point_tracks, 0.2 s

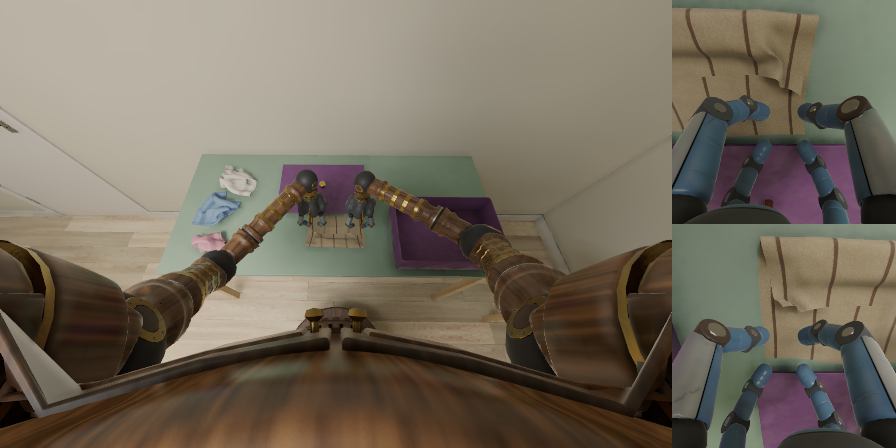R 106 -22 1070, 0 47 88, -70 -63 33, 56, tips 0 -38 179, 37 0 178, 0 37 178, -37 0 178. L -107 -29 1073, 0 46 89, -71 62 -33, 55, tips 0 37 179, 38 0 179, 0 -38 179, -38 0 178. Base. Head 0 62. Camera 1786, 0 -46 -89
0: (359.7, 204.9, 0.964)
1: (363.1, 223.5, 1.057)
2: (351.5, 213.6, 1.082)
3: (0.000, -0.038, 0.179)
4: (0.037, 0.000, 0.178)
5: (0.000, 0.037, 0.178)
6: (-0.037, 0.000, 0.178)
10: (310.2, 203.4, 0.967)
11: (306.8, 221.9, 1.061)
12: (318.4, 212.2, 1.085)
13: (0.000, 0.037, 0.179)
14: (0.038, 0.000, 0.179)
15: (0.000, -0.038, 0.179)
16: (-0.038, 0.000, 0.178)
base: (0.000, 0.000, 0.000)
head: (0.000, 1.083)

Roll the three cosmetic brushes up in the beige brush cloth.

0: (359.7, 205.0, 0.964)
1: (362.1, 222.7, 1.059)
2: (352.4, 214.5, 1.080)
3: (0.000, -0.033, 0.177)
4: (0.032, 0.000, 0.177)
5: (0.000, 0.032, 0.177)
6: (-0.032, 0.000, 0.177)
10: (310.2, 203.4, 0.967)
11: (306.9, 221.7, 1.061)
12: (318.3, 212.3, 1.085)
14: (0.037, 0.000, 0.179)
15: (0.000, -0.037, 0.178)
head: (0.002, 1.083)
